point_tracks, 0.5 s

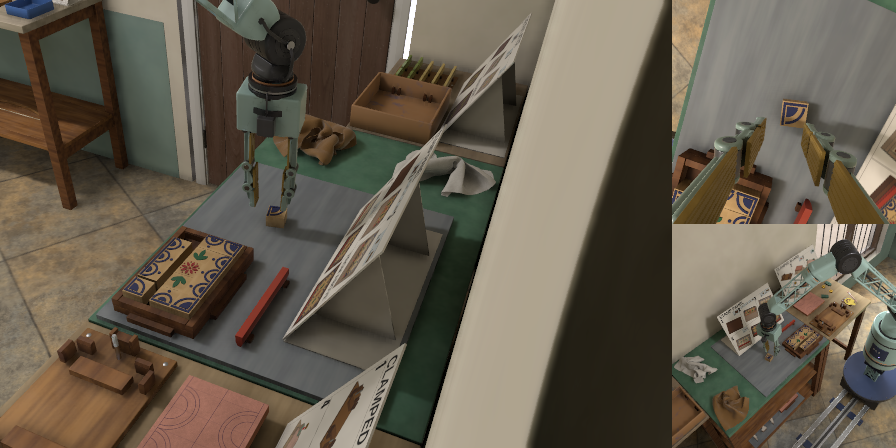R -138 -60 1249, -9 80 60, 99 15 -5, 52. Base. Camera 1645, 7 -79 -61
0: (270.0, 143.9, 1.177)
1: (251.7, 191.9, 1.251)
2: (285.4, 196.9, 1.247)
base: (0.000, 0.000, 0.000)

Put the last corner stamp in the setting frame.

0: (276.5, 143.0, 1.192)
1: (259.1, 190.4, 1.267)
2: (292.6, 194.5, 1.264)
